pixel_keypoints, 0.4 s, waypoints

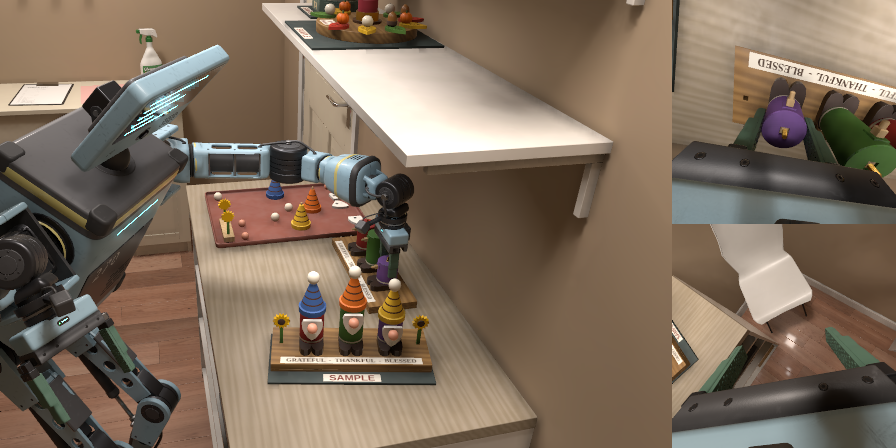R -342 233 909, 46 87 16, -48 40 -78, 110. L 130 106 1596, -4 88 48, -27 -47 84, 51. Base. Camera 920, 5 -88 -48

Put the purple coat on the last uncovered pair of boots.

R215636500 L554500500545549504556576496 B500500500
